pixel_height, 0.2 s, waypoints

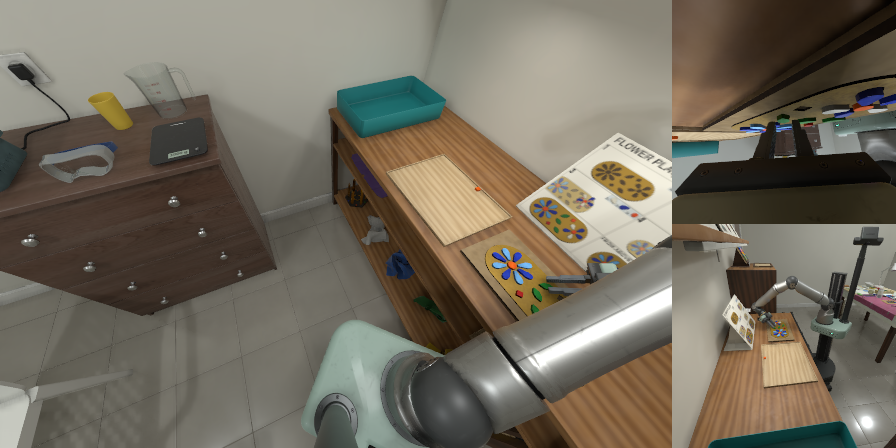R 599 605 211, -77 59 26, -32 0 -95, 22. Base. Camera 641, 0 82 57, 100 0 0

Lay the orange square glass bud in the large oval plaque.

R554279052499498497503 B500500500
